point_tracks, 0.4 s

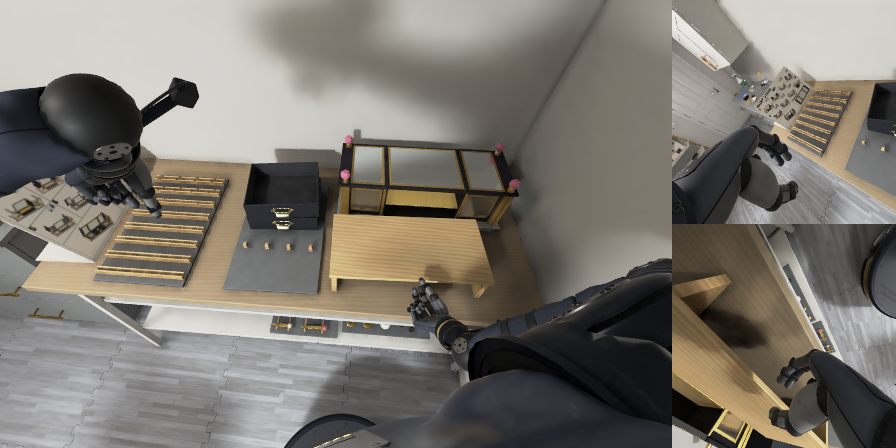R 224 168 800, -30 -75 59, 0 61 79, 34, tips 15 22 125, 23 71 126, 6 71 126, -10 40 66, -21 39 59. L -296 -31 472, 0 62 78, 82 45 -35, 29, tips 15 -25 124, 24 -68 125, 7 -69 125, -10 -40 66, -21 -39 60. Base. Head -25 52. Camera 828, 0 -62 -79
0: (442.9, 330.5, 0.729)
1: (422.2, 282.0, 0.778)
2: (417.7, 291.2, 0.821)
3: (0.015, 0.022, 0.125)
4: (0.023, 0.071, 0.126)
5: (0.006, 0.071, 0.126)
6: (-0.010, 0.040, 0.066)
7: (-0.021, 0.039, 0.059)
10: (97.5, 138.1, 0.378)
11: (154.2, 209.6, 0.463)
12: (135.4, 196.4, 0.480)
13: (0.015, -0.025, 0.124)
14: (0.024, -0.068, 0.125)
15: (0.007, -0.069, 0.125)
16: (-0.010, -0.040, 0.066)
17: (-0.021, -0.039, 0.060)
base: (0.000, 0.000, 0.000)
head: (-0.443, 0.907)

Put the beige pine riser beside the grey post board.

0: (435.7, 314.0, 0.754)
1: (416.0, 268.2, 0.804)
2: (412.0, 277.8, 0.846)
3: (0.015, 0.023, 0.125)
5: (0.007, 0.071, 0.125)
10: (97.3, 138.1, 0.378)
11: (154.1, 209.5, 0.464)
12: (135.2, 196.3, 0.481)
14: (0.023, -0.068, 0.125)
15: (0.006, -0.068, 0.125)
16: (-0.010, -0.040, 0.065)
